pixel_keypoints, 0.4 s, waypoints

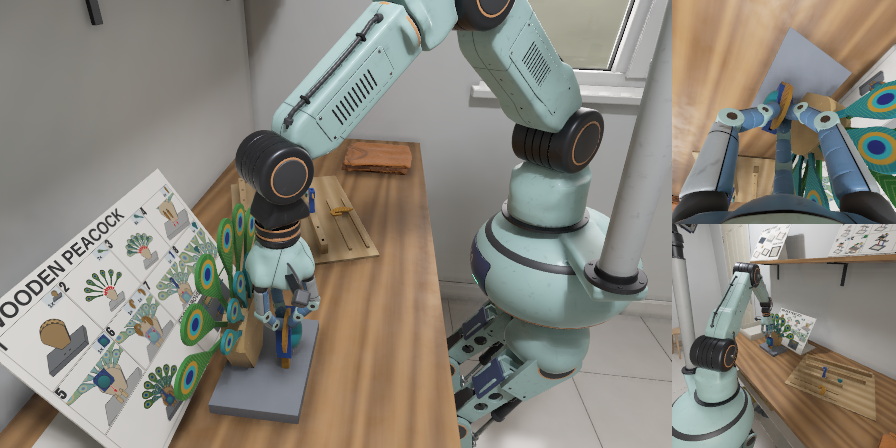R -80 144 634, -2 85 53, -99 -8 9, 0, tips 0 -13 146, 6 3 145, -5 2 146. Base. Camera 595, 2 -85 -52

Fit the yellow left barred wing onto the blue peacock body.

R443545495454640495438638496t500513493i482490487m518490487 B500500500
